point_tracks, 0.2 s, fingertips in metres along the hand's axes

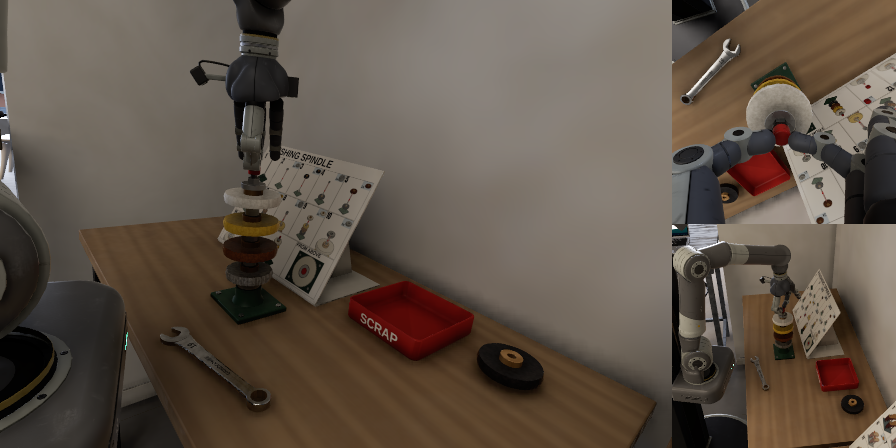R -141 -100 671, -11 93 35, -10 -36 93, 13, tips 0 -21 158, 30 106 171, 0 15 160, -30 111 168. Camera 374, 11 -95 -28
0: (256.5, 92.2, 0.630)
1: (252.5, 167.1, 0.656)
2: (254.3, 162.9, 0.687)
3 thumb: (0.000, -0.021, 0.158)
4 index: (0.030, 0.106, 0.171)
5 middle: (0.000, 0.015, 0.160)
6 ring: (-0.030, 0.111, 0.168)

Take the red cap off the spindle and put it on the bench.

0: (256.4, 86.7, 0.627)
1: (252.9, 161.3, 0.659)
2: (254.0, 158.9, 0.678)
3 thumb: (0.000, -0.010, 0.152)
4 index: (0.030, 0.110, 0.169)
5 middle: (0.000, -0.002, 0.151)
6 ring: (-0.030, 0.104, 0.172)
